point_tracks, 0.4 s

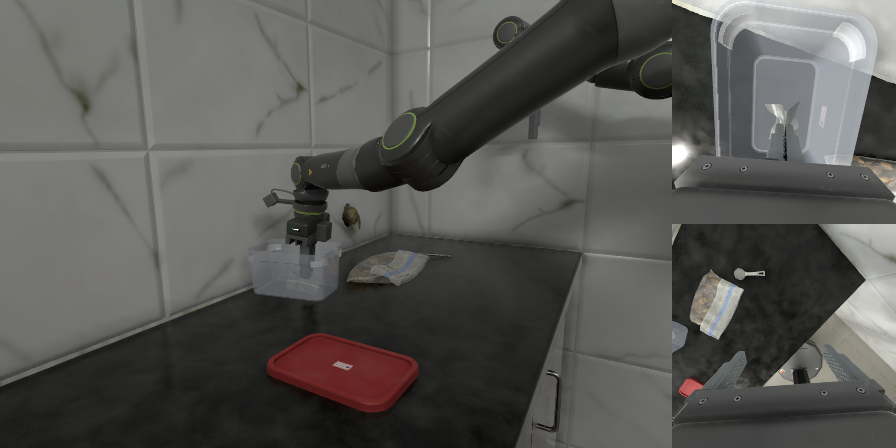R 387 -201 922, 3 98 17, 98 -6 18, 110. L -62 100 865, -7 96 27, 38 -22 90, 2. Camera 290, -3 -98 -17
0: (510.1, 77.4, 0.902)
1: (481.1, 134.0, 0.911)
2: (533.7, 132.8, 0.934)
10: (308.5, 215.6, 0.833)
11: (307.7, 269.0, 0.875)
12: (303.1, 272.4, 0.855)

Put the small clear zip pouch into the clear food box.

0: (510.4, 77.3, 0.901)
1: (481.3, 133.9, 0.910)
2: (533.9, 132.8, 0.934)
10: (308.5, 217.5, 0.833)
11: (310.3, 268.7, 0.887)
12: (300.2, 276.3, 0.844)
